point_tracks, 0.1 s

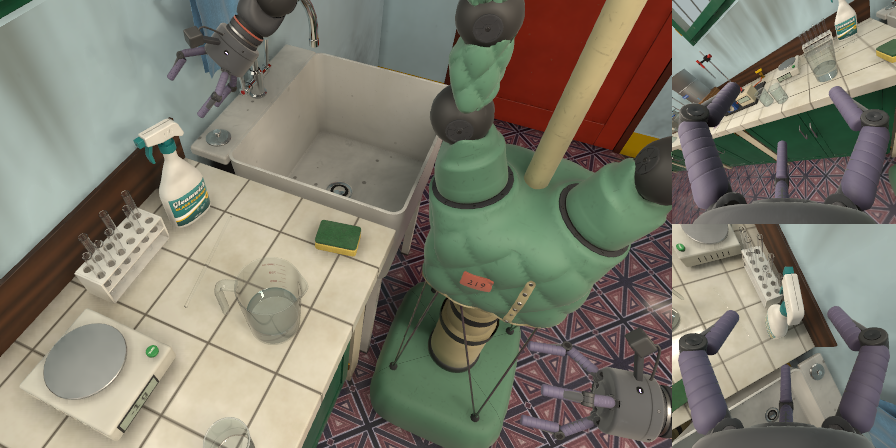R -266 -234 883, -66 67 34, -75 -62 -25, 102. L 259 215 627, -97 -15 19, 24 -72 65, 102. Camera 865, 1 -62 -78
0: (231.7, 48.9, 0.842)
1: (220.4, 120.9, 0.898)
2: (167.3, 76.8, 0.867)
10: (626.2, 402.9, 0.604)
11: (527.2, 342.7, 0.666)
12: (530.2, 429.2, 0.587)

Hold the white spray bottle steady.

0: (231.2, 49.9, 0.843)
1: (219.9, 121.8, 0.899)
2: (166.8, 77.8, 0.868)
10: (626.3, 403.0, 0.604)
11: (527.4, 342.8, 0.666)
12: (530.4, 429.3, 0.587)
